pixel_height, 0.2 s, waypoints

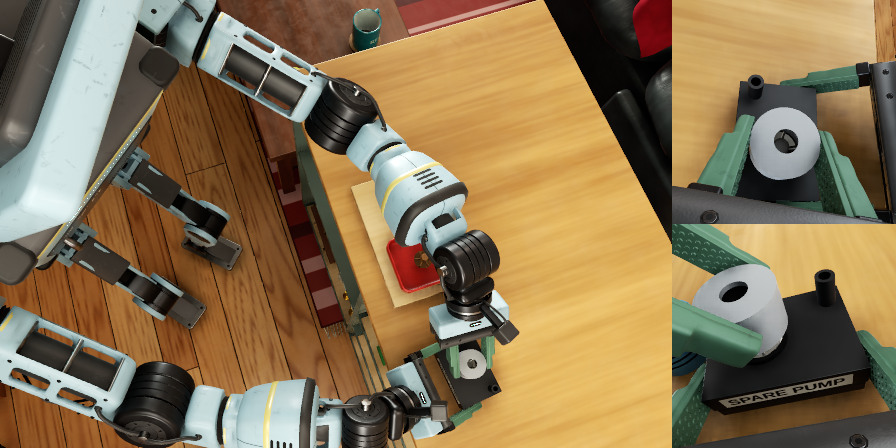R 224 953 11, 80 49 36, 40 2 -92, 100. L 234 903 29, 17 73 -67, -96 -2 -27, 45. Camera 972, 2 96 28, 100 -2 0

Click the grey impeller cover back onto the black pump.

R457375020500500502485 L468363056500500500487
